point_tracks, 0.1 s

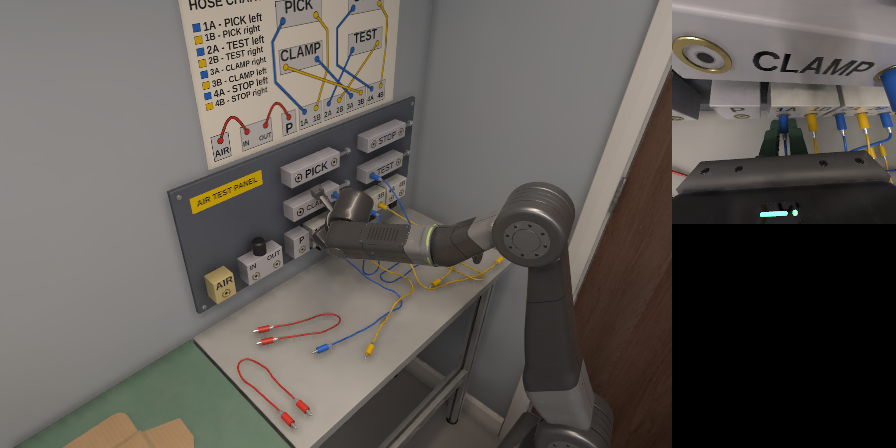R -28 42 1133, -28 31 91, 69 -60 41, 12. Base. Camera 804, 0 -82 -57
0: (337.1, 225.1, 1.024)
1: (319.0, 243.8, 1.126)
2: (328.1, 235.8, 1.140)
base: (0.000, 0.000, 0.000)

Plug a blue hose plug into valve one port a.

0: (336.8, 225.1, 1.024)
1: (316.5, 245.6, 1.123)
2: (330.1, 233.8, 1.143)
